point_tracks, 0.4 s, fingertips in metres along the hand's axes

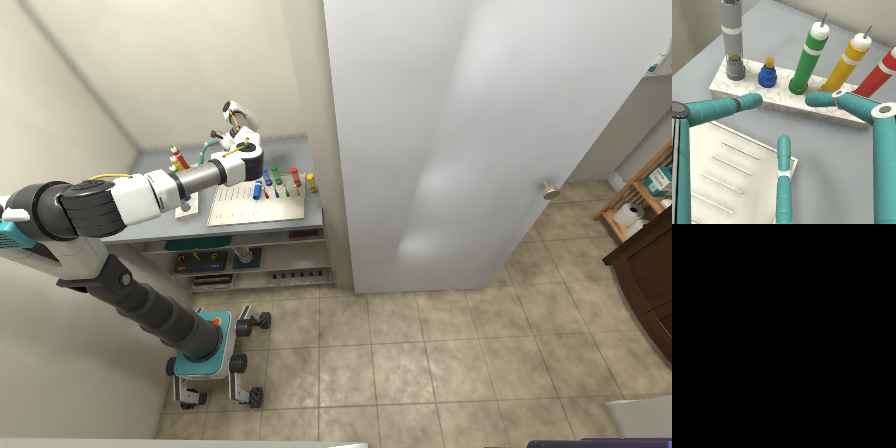R -562 -245 1310, -73 56 38, -8 -63 77, 52, tips 0 -32 199, 28 16 199, -28 16 199. Base. Camera 998, -9 -58 -81
0: (222.4, 148.7, 1.265)
1: (204.0, 170.9, 1.283)
2: (208.1, 162.8, 1.338)
3 thumb: (0.000, -0.032, 0.199)
4 index: (0.028, 0.016, 0.199)
5 middle: (-0.028, 0.016, 0.199)
base: (0.000, 0.000, 0.000)

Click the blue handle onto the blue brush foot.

0: (228.8, 141.5, 1.207)
1: (223.0, 170.5, 1.255)
2: (232.1, 163.2, 1.311)
5 middle: (-0.027, 0.016, 0.199)
